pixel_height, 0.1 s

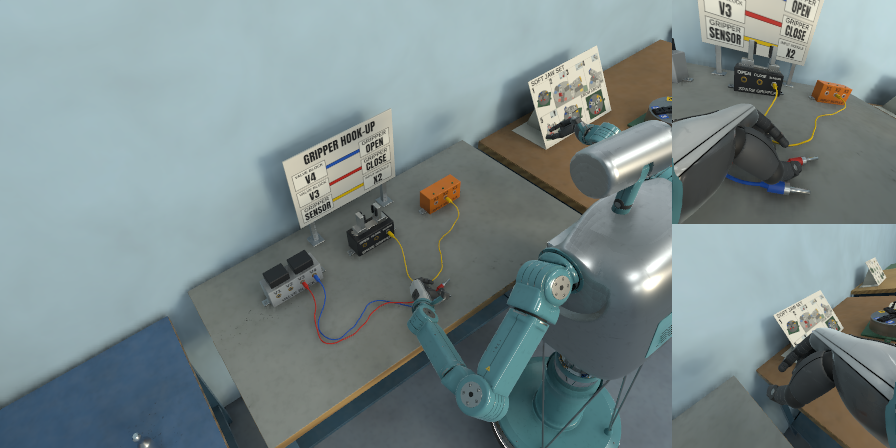R 617 1070 1376, -70 57 43, 53 0 85, 15, tips 15 26 124, 15 68 126, 6 43 74. L 150 1267 903, 64 58 51, 63 0 -78, 15, tips 16 -26 124, 15 -69 125, 7 -43 74. Base. Camera 1301, -10 72 69, 99 14 0

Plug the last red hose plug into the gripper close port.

R550132231t500500500i500501500m500500500 L438286019500500500501t501500500i500500500m500500500
